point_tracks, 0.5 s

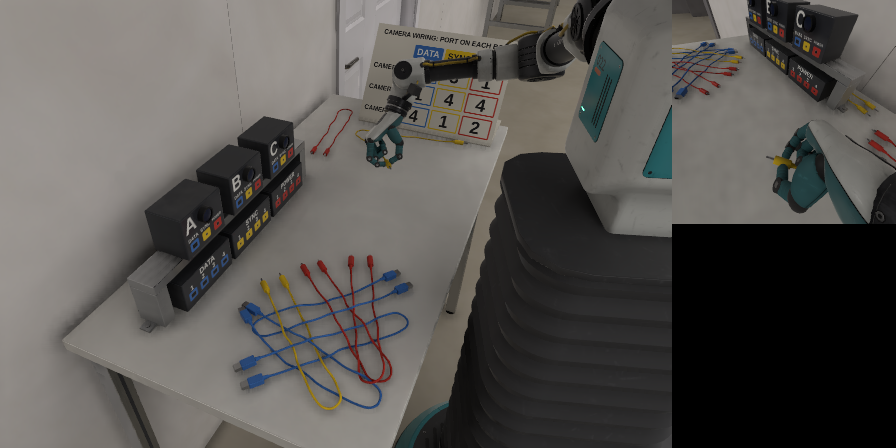R 132 -146 1272, 24 95 19, -96 26 -8, 1, tips 18 34 106, 18 57 108, 6 45 63, -10 43 56, -22 42 51. Base. Camera 722, 1 -79 -62
0: (376.0, 119.7, 1.250)
1: (390.6, 165.0, 1.273)
2: (382.6, 167.1, 1.271)
3: (0.018, 0.034, 0.106)
4: (0.018, 0.057, 0.108)
5: (0.006, 0.045, 0.063)
6: (-0.010, 0.043, 0.056)
7: (-0.022, 0.042, 0.051)
base: (0.000, 0.000, 0.000)

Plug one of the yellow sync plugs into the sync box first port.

0: (373.7, 116.0, 1.241)
1: (392.3, 160.0, 1.265)
2: (384.9, 162.4, 1.271)
3: (0.019, 0.039, 0.104)
4: (0.019, 0.052, 0.105)
6: (-0.010, 0.042, 0.056)
7: (-0.022, 0.042, 0.052)
base: (0.000, 0.000, 0.001)
